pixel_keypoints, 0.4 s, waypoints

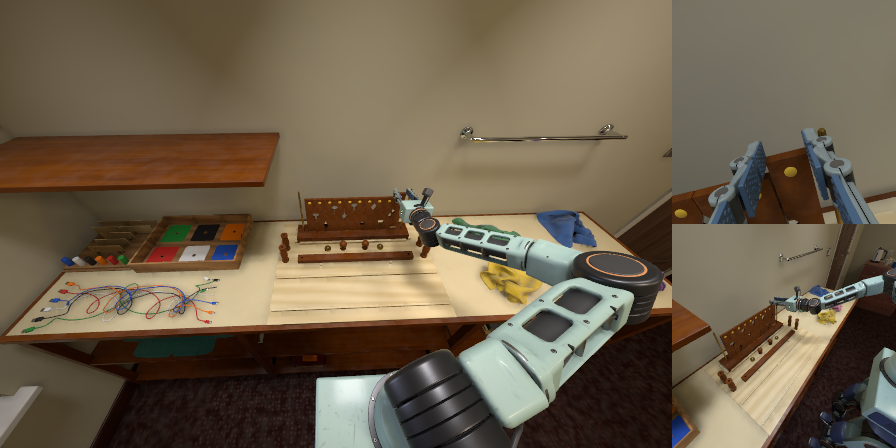R 269 -125 905, -4 -54 84, 100 -3 3, 40. Base. Camera 814, 0 -71 -70

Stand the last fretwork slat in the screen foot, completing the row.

R574476509559456508570455508 B500500500
